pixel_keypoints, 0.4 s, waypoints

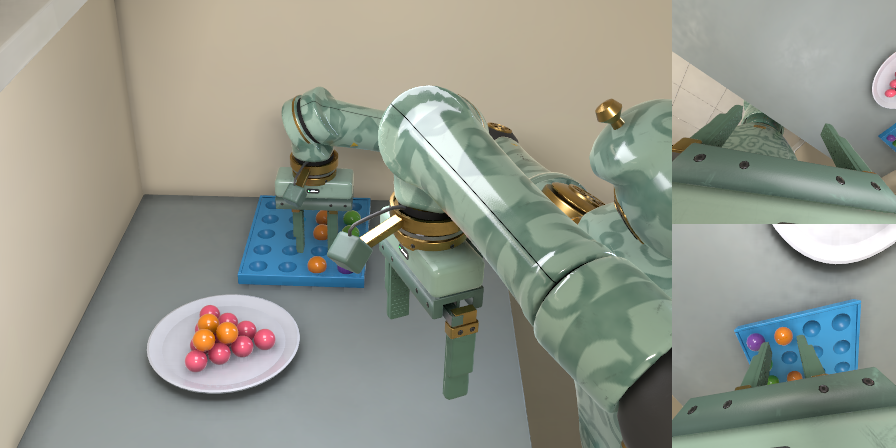R -30 30 1362, 1 84 54, -100 -3 7, 36. L 82 108 821, 2 85 53, -36 -49 79, 110. Base. Camera 813, -1 -85 -53

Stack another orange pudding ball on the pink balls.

R479445509499547509462546509 L593510500559614500620741500 B500500500
